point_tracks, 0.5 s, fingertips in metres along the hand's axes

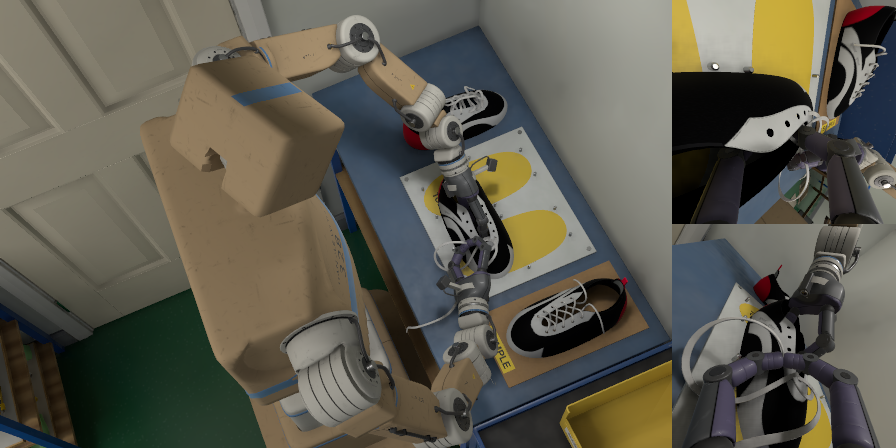R 278 33 1719, 3 -85 52, 57 -41 -71, 0, tips 0 -7 130, 0 4 131. L 306 15 1742, 40 85 34, 26 25 -93, 8, tips 0 12 146, 0 -12 147. Base. Camera 1660, -12 -41 -90
0: (471.3, 290.1, 1.656)
1: (464.5, 240.7, 1.726)
2: (471.1, 236.9, 1.712)
3 thumb: (0.000, -0.007, 0.130)
4 index: (0.000, 0.004, 0.131)
10: (459.6, 181.1, 1.701)
11: (481.8, 231.9, 1.729)
12: (476.2, 228.5, 1.755)
13 thumb: (0.000, 0.012, 0.146)
14 index: (0.000, -0.012, 0.147)
base: (0.000, 0.000, 0.000)

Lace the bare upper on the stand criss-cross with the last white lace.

0: (471.3, 290.2, 1.656)
1: (464.5, 240.8, 1.726)
2: (471.2, 236.9, 1.711)
3 thumb: (0.000, -0.001, 0.126)
4 index: (0.000, -0.005, 0.125)
10: (459.6, 181.1, 1.701)
11: (481.0, 231.4, 1.732)
12: (477.0, 229.0, 1.751)
13 thumb: (0.000, 0.002, 0.145)
14 index: (0.000, -0.001, 0.146)
